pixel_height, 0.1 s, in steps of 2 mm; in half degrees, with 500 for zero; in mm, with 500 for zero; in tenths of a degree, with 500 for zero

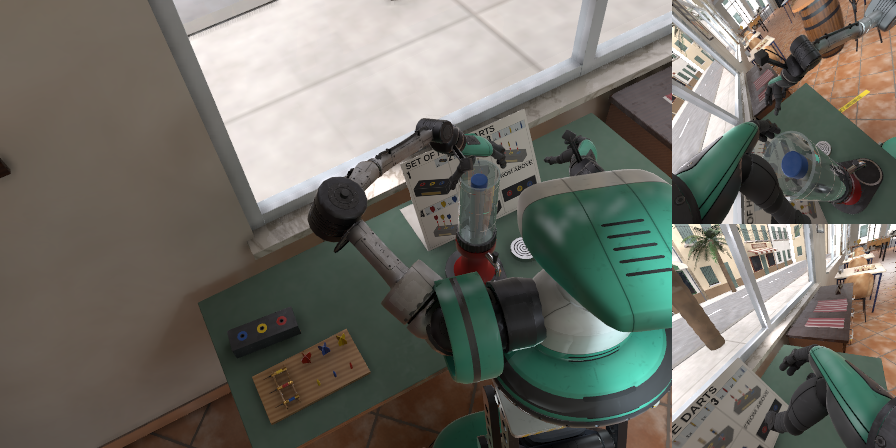R 407 1197 1082, -43 64 63, 82 0 57, 63, tips 15 8 124, 24 85 126, 7 86 125, -10 40 66, -22 39 59. L 174 1110 955, 0 100 0, -91 0 -41, 96, tips 15 21 118, 21 -115 118, 4 -116 120, -12 -117 116, -28 -113 96. Base. Camera 2325, -12 79 60, 99 15 0

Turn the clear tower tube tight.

R559151564500500500501t500500500m500500500r500500500l501501499 L478175607501456499500t500500500m500500500r500501499l500499499 B500500500
